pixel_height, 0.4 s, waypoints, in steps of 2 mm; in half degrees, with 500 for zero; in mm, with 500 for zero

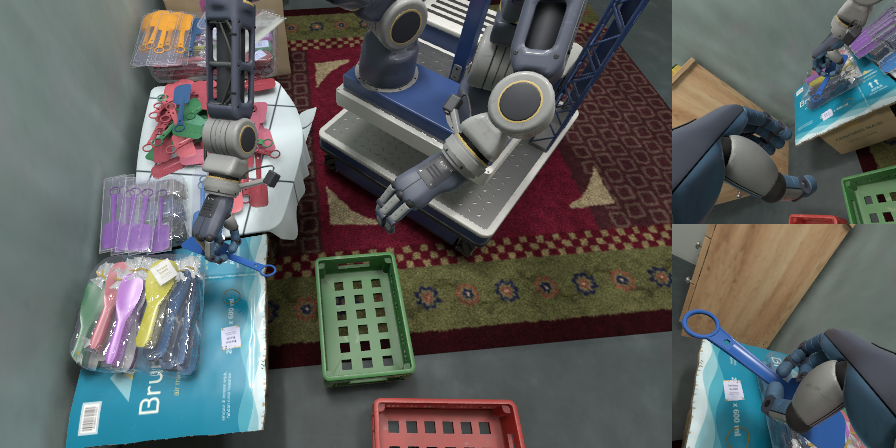R -202 639 326, 14 91 -40, -49 -29 -82, 4, tips 14 26 91, 16 47 92, 5 38 53, -8 36 48. L 94 500 336, -19 98 0, 86 16 48, 45, tips 12 -11 104, 18 -68 105, 3 -68 105, -10 -69 102. Camera 1065, 0 85 53, 100 1 0

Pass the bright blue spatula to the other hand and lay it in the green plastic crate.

R248241216486470503496t500504497i501494496m500500500r500500499 L383210280497528515501t500500500i500500500m500500500r500500500
